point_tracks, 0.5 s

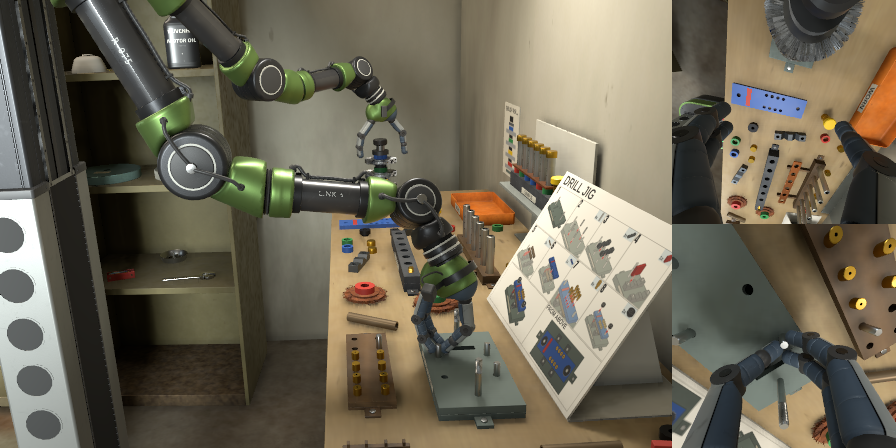R 172 195 1018, -7 95 30, -88 -20 43, 0, tips 0 -10 146, 12 10 147, -12 4 145. L 135 -214 1805, 5 96 29, 99 -9 13, 115, tips 0 67 146, 12 -65 147, -12 -65 147. Base. Camera 531, -4 -96 -29
0: (448.2, 273.9, 0.982)
1: (445.3, 343.4, 1.013)
2: (433.7, 340.0, 1.022)
3: (0.000, -0.010, 0.146)
4: (0.012, 0.010, 0.147)
5: (-0.012, 0.004, 0.145)
10: (380.2, 108.1, 1.771)
11: (403.7, 148.0, 1.814)
12: (358.5, 151.3, 1.796)
13: (0.000, 0.067, 0.146)
14: (0.012, -0.065, 0.147)
15: (-0.012, -0.065, 0.147)
base: (0.000, 0.000, 0.000)

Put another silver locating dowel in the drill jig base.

0: (448.1, 273.8, 0.982)
1: (450.5, 344.9, 1.009)
2: (428.4, 338.4, 1.026)
3: (0.000, -0.019, 0.146)
4: (0.012, 0.019, 0.147)
5: (-0.012, 0.015, 0.146)
10: (380.2, 108.1, 1.771)
11: (403.8, 148.0, 1.814)
12: (358.5, 151.3, 1.796)
14: (0.012, -0.066, 0.146)
15: (-0.012, -0.066, 0.146)
